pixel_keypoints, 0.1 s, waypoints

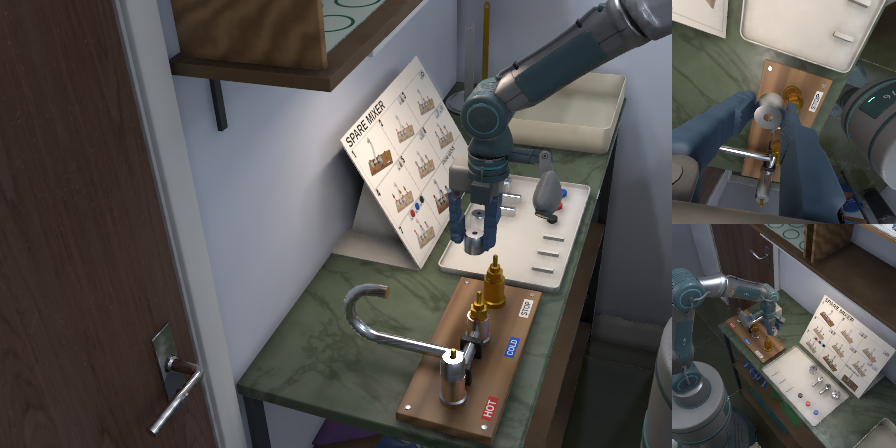R 255 28 1345, 8 83 56, 91 17 -37, 36. Base. Camera 924, -8 -83 -55

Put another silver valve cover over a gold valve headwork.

R649449459634538460661546462 B500500500
